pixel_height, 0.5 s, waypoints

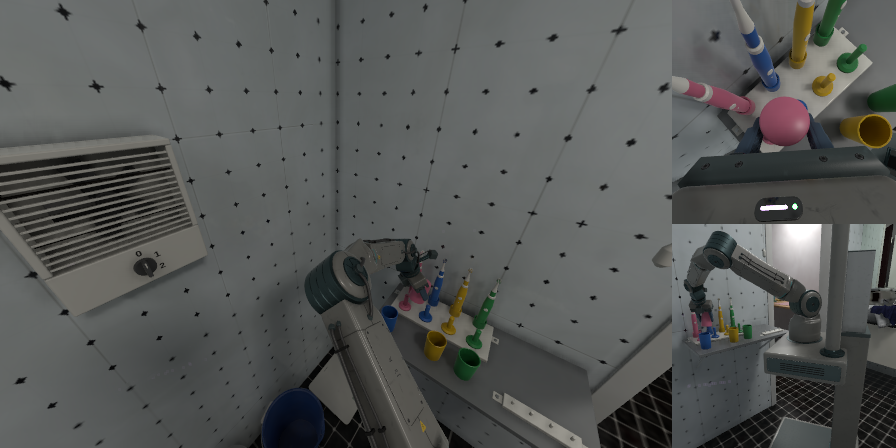R 305 605 594, 46 88 11, 23 0 -97, 55. Base. Camera 735, 0 48 87, 100 0 0

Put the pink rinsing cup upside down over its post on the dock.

R409284126505484484495 B500500500
